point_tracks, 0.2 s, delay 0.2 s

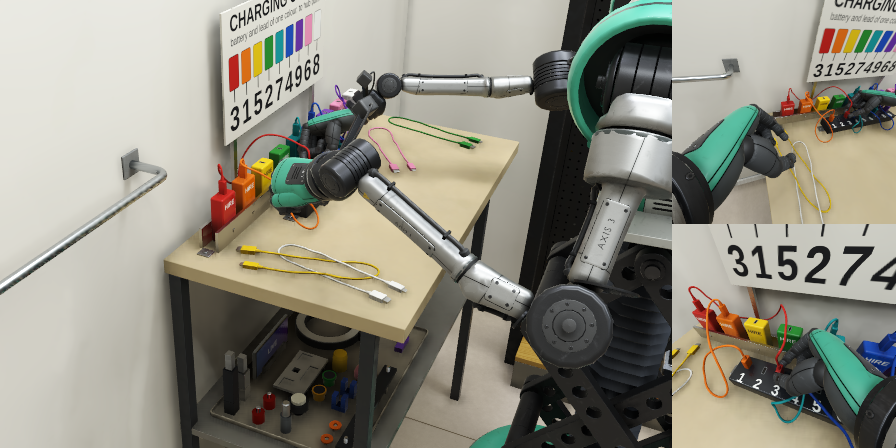R -48 -110 1568, -26 96 -12, -93 -21 29, 2, tips 16 35 125, 16 59 126, 6 45 63, -10 43 56, -22 42 51. L -40 -43 1232, 17 36 92, 92 26 -27, 12, tips 15 -27 124, 16 -66 126, 6 -44 74, -10 -40 66, -21 -39 59. Base. Camera 744, 4 -87 -50
0: (326.2, 109.3, 1.583)
1: (315.5, 168.0, 1.565)
2: (305.2, 165.8, 1.572)
3: (0.016, 0.035, 0.125)
4: (0.016, 0.059, 0.126)
5: (0.006, 0.045, 0.063)
6: (-0.010, 0.043, 0.056)
7: (-0.022, 0.042, 0.051)
10: (291.8, 161.7, 1.122)
11: (318.5, 197.7, 1.227)
12: (299.3, 192.3, 1.236)
13: (0.015, -0.027, 0.124)
14: (0.016, -0.066, 0.126)
15: (0.006, -0.044, 0.074)
16: (-0.010, -0.040, 0.066)
17: (-0.021, -0.039, 0.059)
base: (0.000, 0.000, 0.000)

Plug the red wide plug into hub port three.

0: (326.7, 115.3, 1.589)
1: (316.8, 173.9, 1.572)
2: (307.4, 172.1, 1.578)
3: (0.021, 0.075, 0.103)
4: (0.025, 0.019, 0.102)
6: (-0.010, 0.043, 0.055)
7: (-0.021, 0.041, 0.051)
10: (291.3, 161.8, 1.122)
11: (318.2, 197.8, 1.228)
12: (298.8, 192.4, 1.237)
14: (0.015, -0.066, 0.126)
16: (-0.010, -0.040, 0.065)
17: (-0.021, -0.039, 0.060)
